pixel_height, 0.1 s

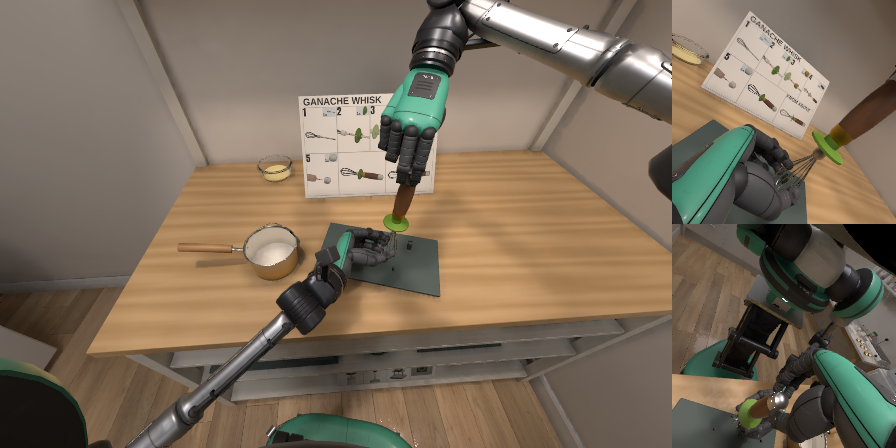R 116 224 328, -3 100 -3, -42 -4 -91, 19, tips 15 27 124, 24 61 126, 6 61 125, -10 40 66, -21 39 59. L 99 402 324, 93 25 25, 26 -1 -97, 21, tips 15 -27 124, 21 -62 126, 4 -63 126, -12 -57 121, -28 -59 109. Base. Head 9 41. Camera 521, -1 72 69, 100 1 0

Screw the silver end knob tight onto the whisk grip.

R410172296500500500483t502522493i498488496m499492496r500500496l500500497 L385245119500500500485t501474491i499512496m500515492r500501500l500500500 B500500500
